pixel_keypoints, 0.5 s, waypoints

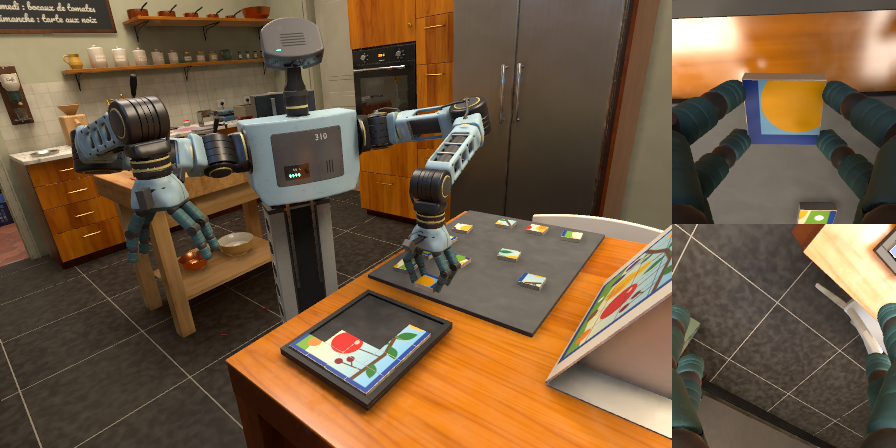R -283 44 688, 9 93 37, 99 -6 -10, 112, tips 19 -66 131, 19 66 131, -19 66 131, -19 -66 131. L 214 123 891, 9 92 37, -69 -22 69, 45, tips 19 30 131, 19 -31 131, -19 -31 131, -19 30 131. Base. Camera 526, -9 -93 -36

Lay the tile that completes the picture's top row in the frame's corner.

R321438500303539500374534500i500500500m500500500r500500500 L582541407573613406593625415t500493499i500511498m500512498r500487497 B500500500
